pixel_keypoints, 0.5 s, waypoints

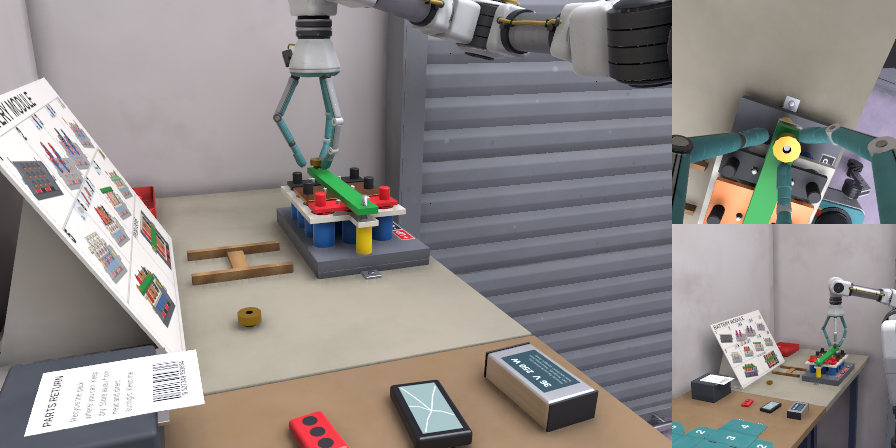R -34 -112 998, 1 95 31, 99 -5 11, 35, tips 0 -25 199, 21 12 199, -20 12 199. Base. Camera 320, -1 -95 -31

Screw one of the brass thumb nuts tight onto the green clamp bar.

R478299499468406493490402507t500507500i499500500m506497500 B500500500
